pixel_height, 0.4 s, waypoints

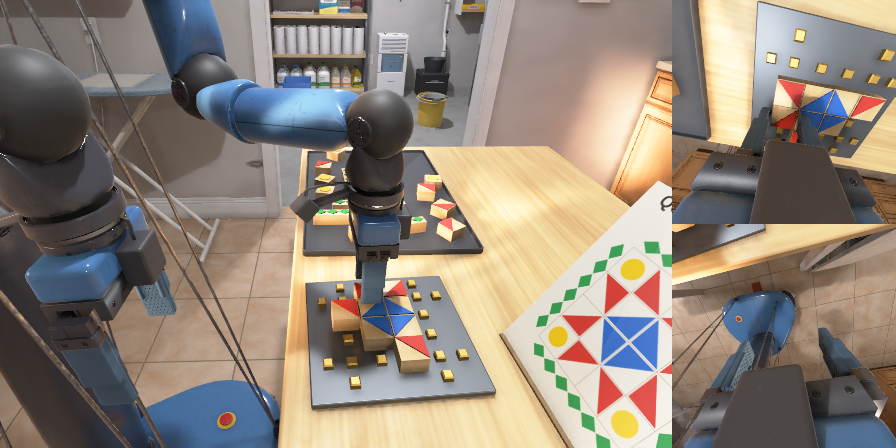R -182 298 271, 10 99 0, 2 0 -100, 94. L 49 362 441, 0 100 0, 10 0 -100, 42. Base. Camera 406, 1 52 85, 100 -1 0

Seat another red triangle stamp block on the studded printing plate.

R139341109 L368275054 B500500500
